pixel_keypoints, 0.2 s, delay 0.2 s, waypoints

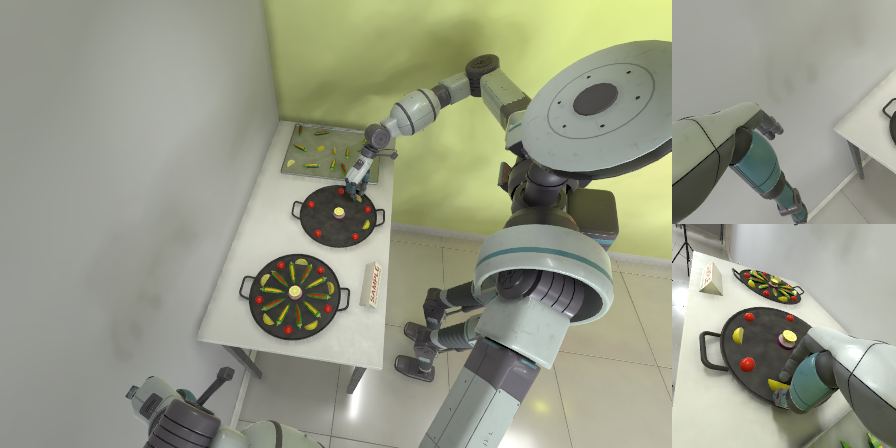R 91 -125 1352, 3 65 76, -77 50 -40, 6, tips 22 38 154, 24 75 155, 9 54 86. L -325 376 670, -3 57 82, 93 32 -19, 119, tips 21 13 152, 30 -130 154, 6 -130 154. Base. Camera 1925, 3 -57 -82

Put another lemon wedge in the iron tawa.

R521422500524451502517458498t500497499i499502499m500500506 L320756500373789500318746500 B500500500
